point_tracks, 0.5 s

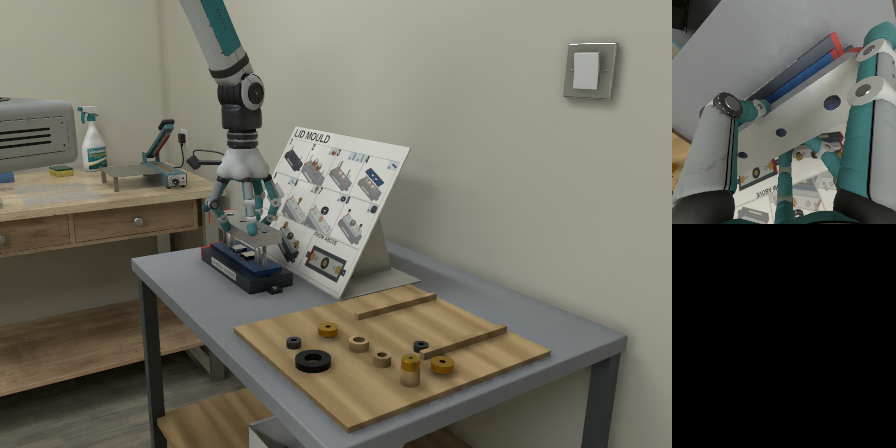R -181 -4 1201, -1 97 25, 84 -13 53, 56, tips 0 -38 146, 110 -37 131, 19 30 146, -19 30 146, -111 -36 131. Base. Camera 413, 1 -97 -26
0: (242.3, 160.9, 1.171)
1: (226.1, 223.4, 1.181)
2: (261.4, 218.4, 1.222)
3: (0.000, -0.038, 0.146)
4: (0.110, -0.037, 0.131)
5: (0.019, 0.030, 0.146)
6: (-0.019, 0.030, 0.146)
7: (-0.111, -0.036, 0.131)
base: (0.000, 0.000, 0.000)

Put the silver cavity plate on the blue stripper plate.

0: (242.4, 166.2, 1.174)
1: (229.8, 228.0, 1.188)
2: (258.1, 223.9, 1.221)
3: (0.000, -0.012, 0.135)
4: (0.111, -0.037, 0.131)
5: (0.011, 0.010, 0.138)
6: (-0.011, 0.011, 0.138)
7: (-0.111, -0.036, 0.130)
